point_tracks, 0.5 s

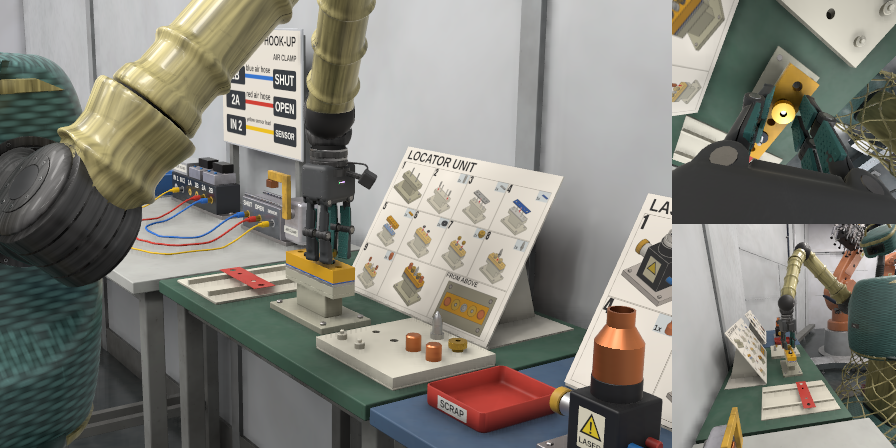R -13 42 1650, 0 98 20, -65 15 -74, 35. Camera 520, 0 -98 -21
0: (327.8, 178.0, 1.626)
1: (338.1, 245.2, 1.671)
2: (316.8, 250.7, 1.630)

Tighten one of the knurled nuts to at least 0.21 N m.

0: (327.4, 177.4, 1.626)
1: (322.1, 243.7, 1.676)
2: (332.7, 250.8, 1.626)
